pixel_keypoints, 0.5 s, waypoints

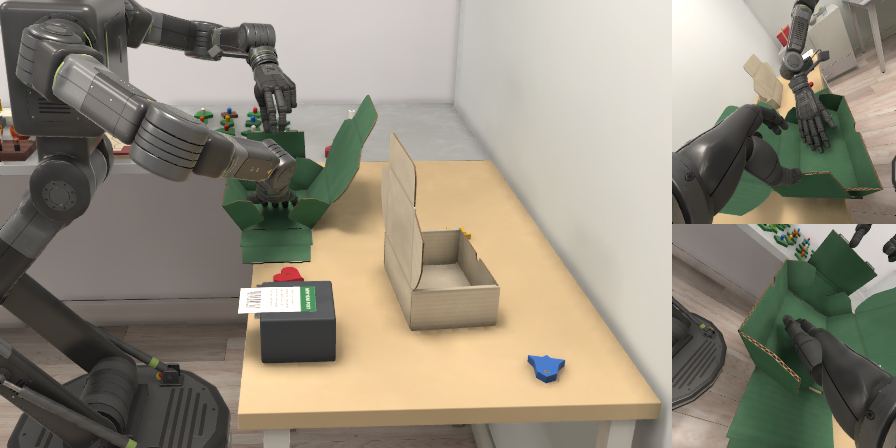R -145 19 1614, -8 90 43, 2 -43 90, 30, tips 56 104 75, 27 143 97, 4 154 102, -17 144 97, -40 123 85. L -138 -210 1693, 9 98 16, -36 -12 93, 66, tips 14 -5 124, 23 -86 126, 6 -85 125, -10 -40 66, -21 -39 60. Base. Camera 1455, 1 -92 -40

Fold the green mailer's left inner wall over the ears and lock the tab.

R429423507429512500430504493t500501500i500501499m500491509r500501500l500499501 L426293487422375490448377496t501501500i500500500m500500500r500500500l500500500 B500500500
